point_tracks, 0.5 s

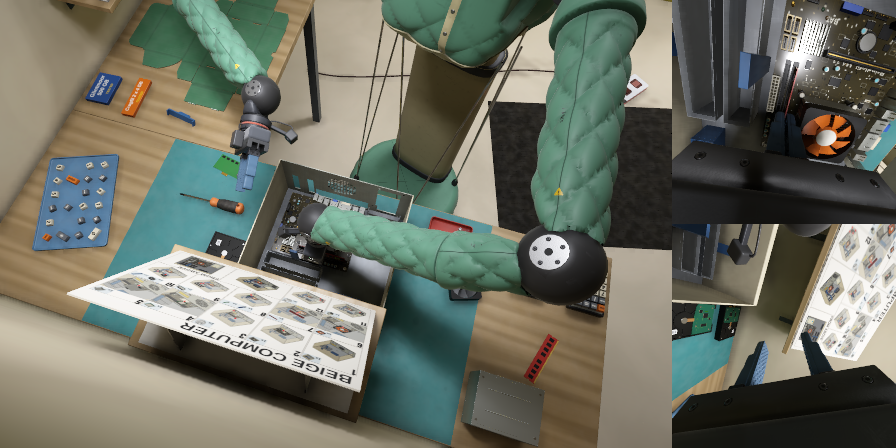R -203 -86 936, -16 98 -10, 46 -1 -89, 47. L -41 72 1138, 1 36 93, 30 -89 34, 2. Base. Camera 1138, -1 -36 -93
0: (253.2, 132.3, 0.948)
1: (239.3, 185.6, 0.966)
2: (247.4, 182.7, 0.906)
10: (317.9, 234.8, 1.026)
11: (321.2, 246.1, 1.141)
12: (318.7, 253.6, 1.134)
base: (0.000, 0.000, 0.000)

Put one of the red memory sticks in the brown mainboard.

0: (257.3, 133.0, 0.944)
1: (248.2, 186.6, 0.951)
2: (249.6, 184.2, 0.914)
10: (317.6, 230.9, 1.000)
11: (322.0, 240.3, 1.118)
12: (317.6, 253.1, 1.105)
